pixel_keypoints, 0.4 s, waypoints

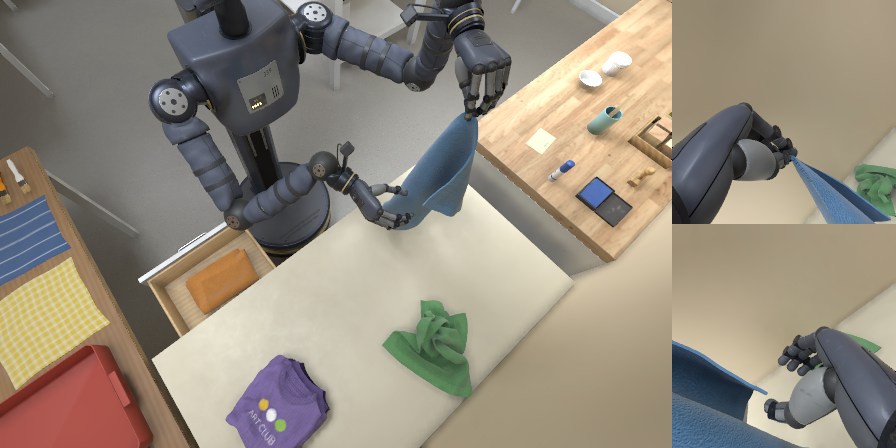R 171 -49 790, 96 1 29, 10 92 -38, 46, tips 15 17 124, 21 77 125, 4 77 126, -12 78 121, -27 80 109. L 256 -212 607, 13 84 52, -21 -49 84, 0, tips 13 -50 122, 22 -51 126, 3 -46 123, -13 -47 122, -28 -49 110. Base. Camera 1839, 2 -38 -92

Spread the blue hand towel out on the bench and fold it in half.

R523467500565453498570485502t500500500i500500500m500499500r500500500l500500500 L640224500631330500637333500t507472483i496521489m502507496r500500500l500499500 B500500500
